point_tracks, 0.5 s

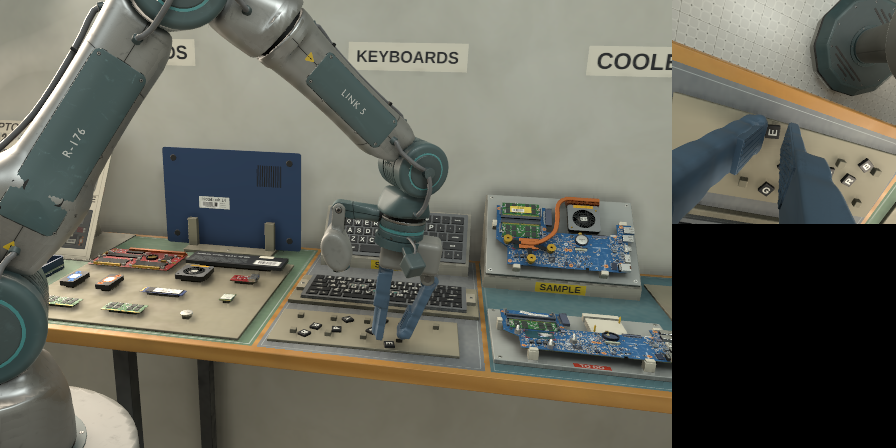R 71 155 890, -13 95 29, -98 -16 7, 18. Base. Camera 427, 2 -96 -27
0: (396.3, 252.3, 0.855)
1: (396.1, 330.3, 0.889)
2: (370.5, 325.8, 0.892)
base: (0.000, 0.000, 0.000)

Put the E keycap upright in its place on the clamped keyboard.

0: (395.3, 257.3, 0.857)
1: (394.7, 335.1, 0.890)
2: (369.1, 330.4, 0.893)
